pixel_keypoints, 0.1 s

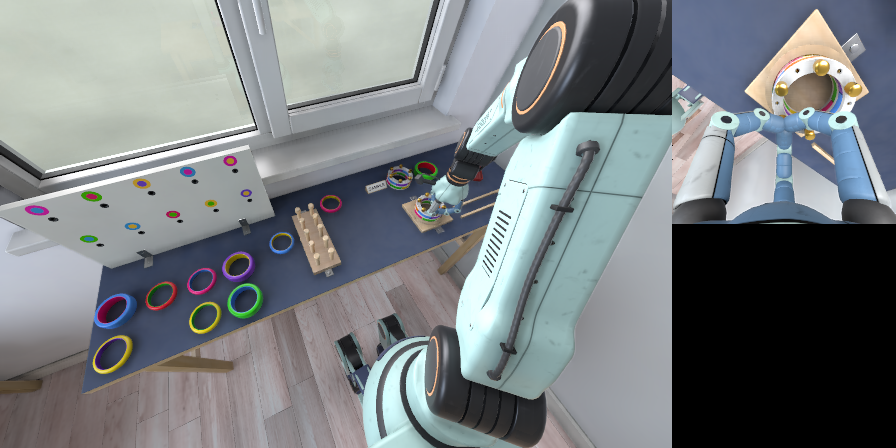R 325 -38 727, 0 56 83, 78 -51 35, 0, tips 0 -7 131, 6 3 131, -6 4 131. Base. Camera 640, 0 -56 -83

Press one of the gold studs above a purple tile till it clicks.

R615441496596482496600478496t500503500i494497498m505497499 B500500500
